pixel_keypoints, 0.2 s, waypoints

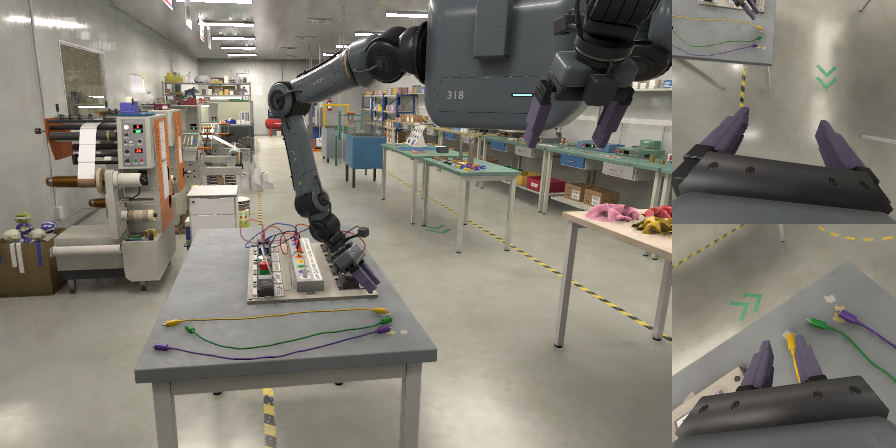R 102 169 1415, 64 77 0, -29 24 -93, 32. L 342 -130 751, -2 72 69, 100 -1 3, 94. Base. Camera 1408, 1 -97 -24

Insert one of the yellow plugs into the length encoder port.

R507559503541598498537608498
